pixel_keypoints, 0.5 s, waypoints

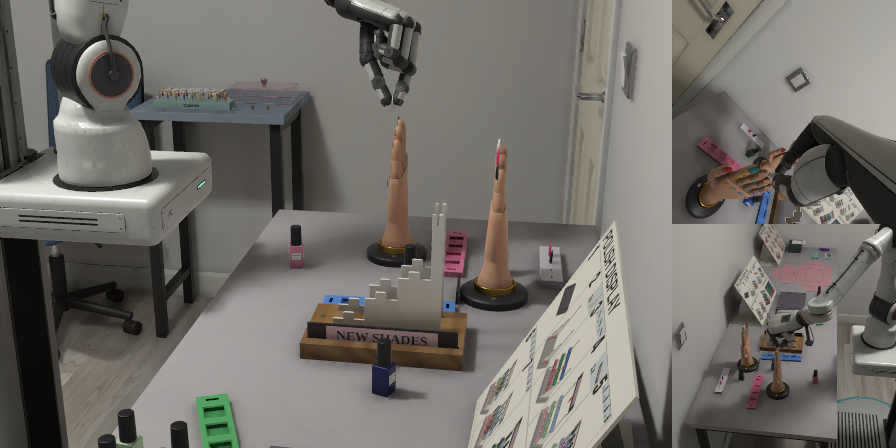R 99 -227 1632, 4 100 -2, 96 -5 -26, 0, tips 22 56 176, 24 75 179, 9 64 89, -14 61 80, -31 60 72. Base. Camera 627, -1 -94 -33

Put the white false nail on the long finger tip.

R554219503553321503564318503t502510497i501490497m500500500r500500500l501500500 B500500500
